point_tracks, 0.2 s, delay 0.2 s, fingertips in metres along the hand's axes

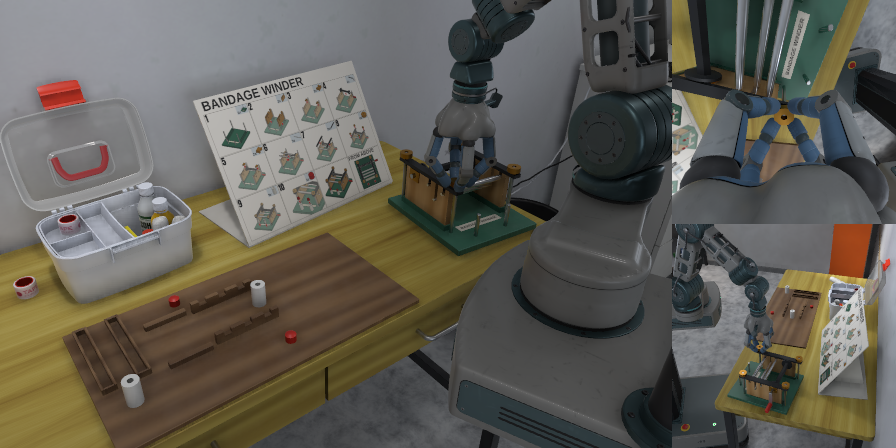R 233 -86 1078, -1 86 52, 0 52 -86, 22, tips 0 -20 156, 20 0 156, 0 21 156, -20 0 156. Base. Camera 624, 0 -85 -52
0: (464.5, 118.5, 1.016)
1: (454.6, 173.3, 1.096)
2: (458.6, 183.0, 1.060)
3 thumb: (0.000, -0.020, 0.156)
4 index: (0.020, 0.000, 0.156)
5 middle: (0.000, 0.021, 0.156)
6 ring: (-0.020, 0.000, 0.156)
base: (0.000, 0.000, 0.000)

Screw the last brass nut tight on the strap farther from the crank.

0: (464.5, 120.4, 1.018)
1: (457.3, 176.8, 1.091)
2: (455.6, 182.8, 1.069)
3 thumb: (0.000, -0.013, 0.153)
4 index: (0.007, 0.000, 0.150)
5 middle: (0.000, 0.008, 0.150)
6 ring: (-0.007, 0.000, 0.150)
